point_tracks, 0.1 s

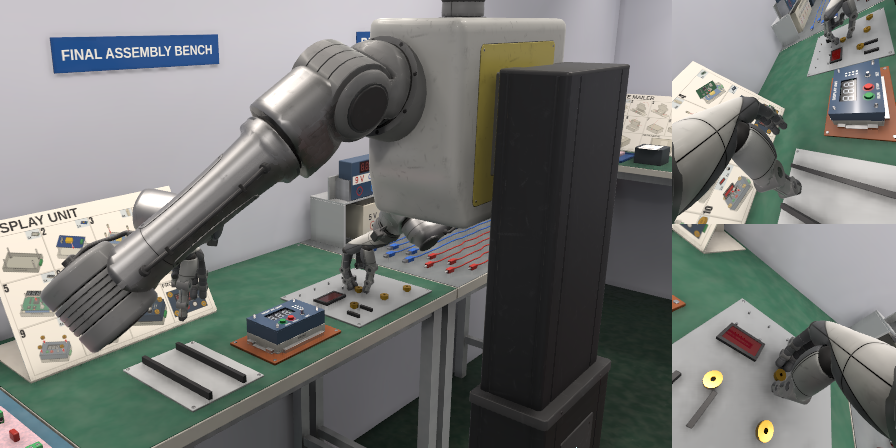R 54 144 1614, 0 96 28, -75 -19 63, 24, tips 15 31 134, 25 70 136, 7 71 136, -11 44 72. L -273 148 1299, 0 96 28, -3 28 -96, 84, tips 11 -1 133, 26 -101 135, 7 -101 135, -11 -43 71. Base. Camera 1418, 0 -96 -28
0: (358.6, 235.5, 1.580)
1: (365.1, 286.5, 1.600)
2: (350.8, 282.0, 1.628)
3: (0.015, 0.031, 0.134)
4: (0.025, 0.070, 0.136)
5: (0.007, 0.071, 0.136)
6: (-0.011, 0.044, 0.072)
10: (187.3, 241.1, 1.265)
11: (184.5, 312.5, 1.250)
12: (197.1, 291.0, 1.349)
13: (0.011, -0.001, 0.133)
14: (0.026, -0.101, 0.135)
15: (0.007, -0.101, 0.135)
16: (-0.011, -0.043, 0.071)
base: (0.000, 0.000, 0.000)

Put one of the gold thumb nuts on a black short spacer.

0: (358.6, 236.3, 1.581)
1: (363.3, 286.7, 1.604)
2: (352.5, 283.3, 1.625)
3: (0.016, 0.036, 0.134)
4: (0.025, 0.065, 0.136)
5: (0.007, 0.065, 0.136)
10: (187.2, 241.1, 1.265)
11: (184.4, 312.6, 1.249)
12: (197.1, 291.1, 1.349)
16: (-0.011, -0.043, 0.072)
